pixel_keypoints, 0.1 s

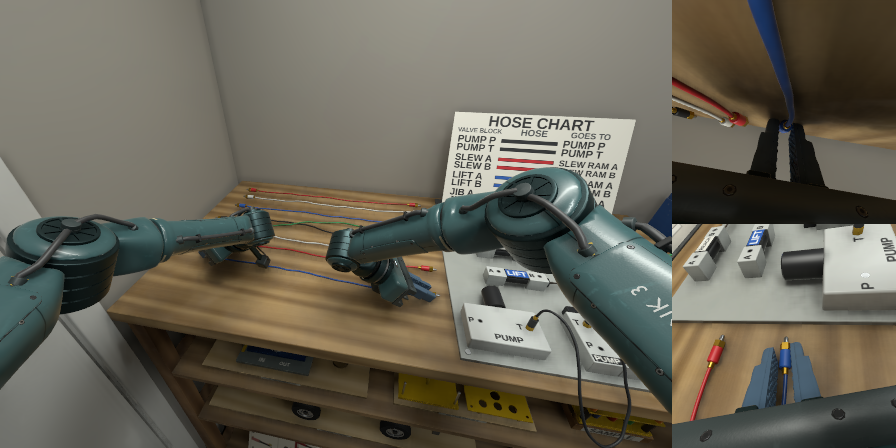R 186 139 598, 81 44 38, 9 56 -82, 15. L -313 64 708, -74 27 61, -44 50 -75, 12. Base. Head 0 34. Camera 1347, 0 -83 -56

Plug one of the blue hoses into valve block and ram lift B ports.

R545567500587595490590606510 L397521500369543507375535494 B500500500
